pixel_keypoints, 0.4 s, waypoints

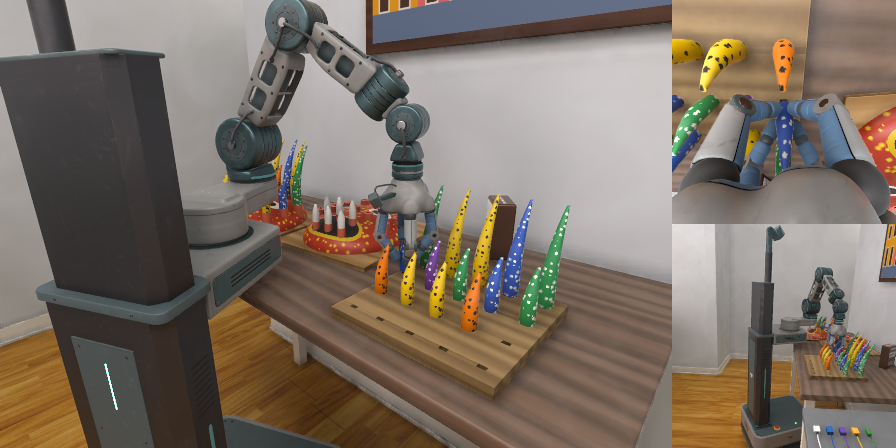R 144 61 829, 4 95 32, 1 -32 95, 18, tips 0 -18 157, 19 0 157, 0 20 157, -19 0 157. Base. Camera 1203, -3 -95 -32

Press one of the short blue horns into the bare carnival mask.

R557417568558501574556496555t500518490i473500484m500472484r524500485 B500500500
